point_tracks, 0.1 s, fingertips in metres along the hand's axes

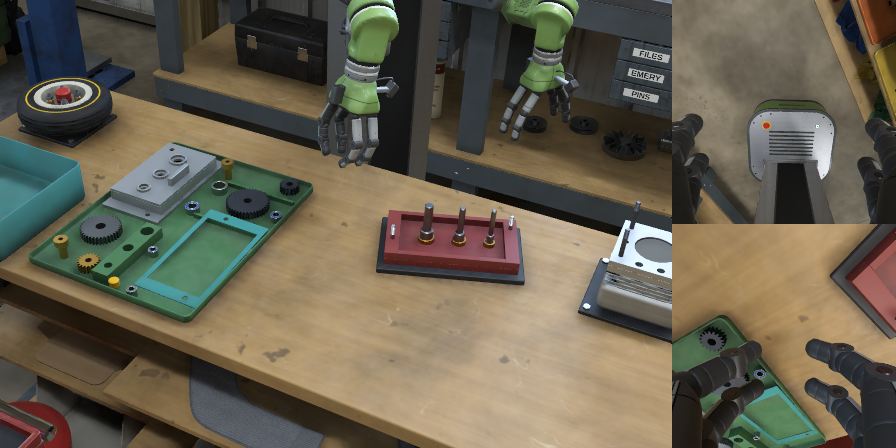R 13 -129 1599, -20 86 47, 58 49 -65, 35, tips 18 -25 147, 18 26 147, -18 25 146, -18 -25 147. L 435 -222 1912, -2 80 60, -84 31 -45, 126, tips 18 74 147, 18 -74 147, -18 -74 147, -18 74 147. Base. Camera 984, 2 -80 -60
0: (355.7, 91.1, 1.543)
1: (333.2, 146.0, 1.616)
2: (350.9, 159.0, 1.581)
3 thumb: (0.018, -0.025, 0.147)
4 index: (0.018, 0.026, 0.147)
5 middle: (-0.018, 0.025, 0.146)
6 ring: (-0.018, -0.025, 0.147)
10: (543.1, 71.7, 1.840)
11: (509.1, 130.2, 1.879)
12: (558.5, 112.9, 1.945)
13 thumb: (0.018, 0.074, 0.147)
14 index: (0.018, -0.074, 0.147)
15 middle: (-0.018, -0.074, 0.147)
16 ring: (-0.018, 0.074, 0.147)
base: (0.000, 0.000, 0.000)

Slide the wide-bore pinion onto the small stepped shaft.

0: (330.7, 88.6, 1.561)
1: (305.6, 143.2, 1.629)
2: (323.4, 156.1, 1.594)
5 middle: (-0.018, 0.026, 0.146)
10: (543.2, 71.8, 1.840)
11: (509.2, 130.3, 1.879)
12: (558.5, 113.0, 1.944)
